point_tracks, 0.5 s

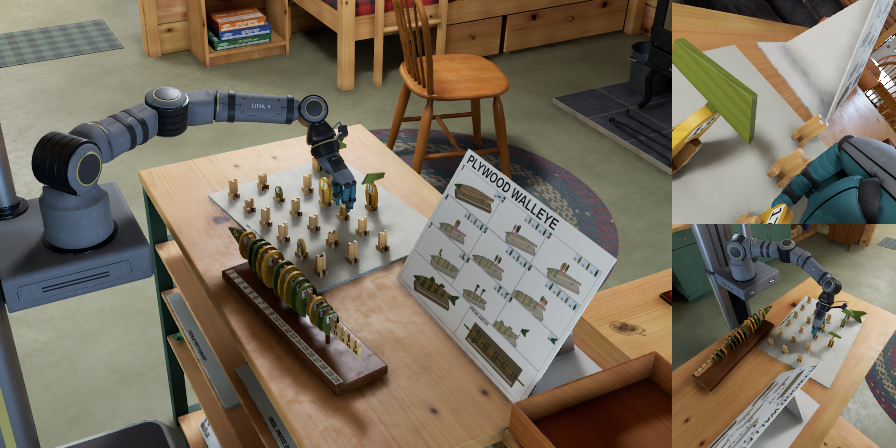R 17 -43 1962, 0 85 53, 55 44 -70, 13, tips 12 21 104, 12 56 105, 6 36 55. Base. Camera 1059, 0 -85 -53
0: (342.9, 155.4, 1.898)
1: (338.4, 200.4, 1.973)
2: (346.7, 206.7, 1.950)
3: (0.012, 0.021, 0.104)
4: (0.012, 0.056, 0.105)
5: (0.006, 0.036, 0.055)
base: (0.000, 0.000, 0.000)

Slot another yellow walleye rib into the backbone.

0: (342.6, 125.1, 1.805)
1: (339.0, 175.1, 1.875)
2: (346.2, 178.2, 1.863)
3: (0.014, 0.039, 0.099)
4: (0.015, 0.040, 0.100)
5: (0.006, 0.037, 0.053)
